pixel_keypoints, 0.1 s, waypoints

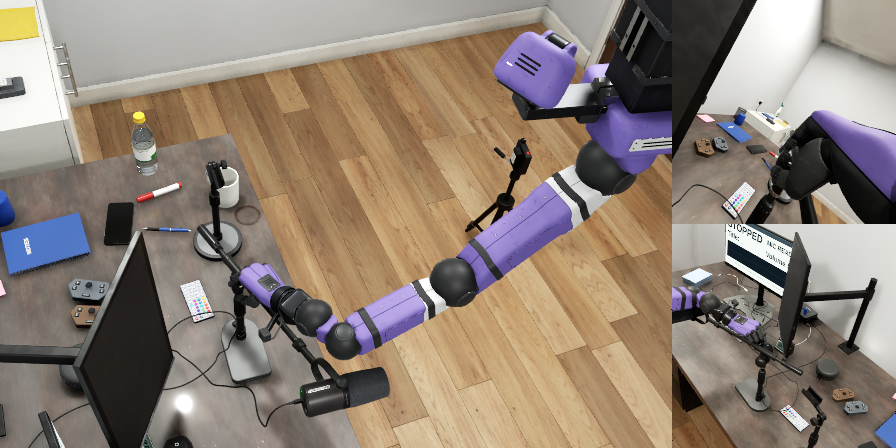R -219 147 1646, -54 26 80, -48 -88 -4, 1, tips 15 33 121, 15 66 123, 7 32 71, -8 28 65, -17 31 56. Base. Camera 2415, 7 -64 -77

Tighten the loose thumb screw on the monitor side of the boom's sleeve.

R425583500402602500399594500t500499500i500501500m500500501r500499500l500500501 B500500500
